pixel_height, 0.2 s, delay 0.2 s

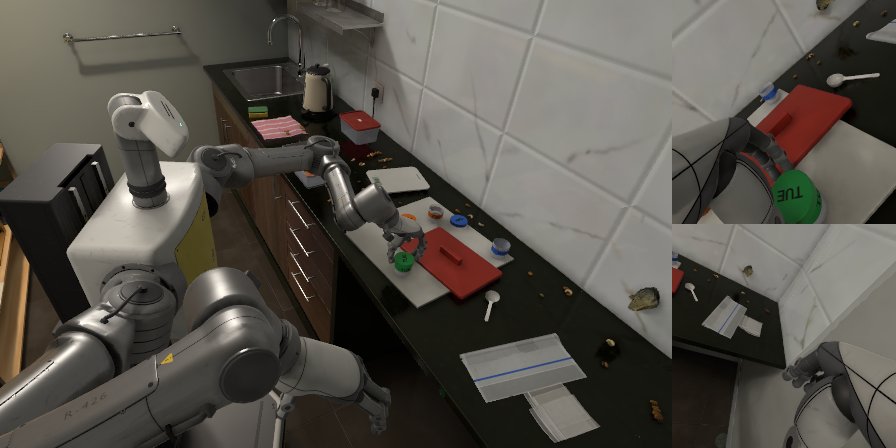R 12 540 296, 0 100 0, 100 0 0, 104, tips 9 -10 133, 25 112 135, 6 113 135, -11 113 131. L 225 794 880, 1 100 3, -94 2 -35, 55, tips 12 -13 134, 26 -84 136, 6 -84 136, -11 -45 62. Base. Camera 855, 2 61 79, 100 -4 0

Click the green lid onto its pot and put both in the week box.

R328405315500500500500i500500500 L404256061500500500480t501484498i499508499m500508498r500501507 B500500500
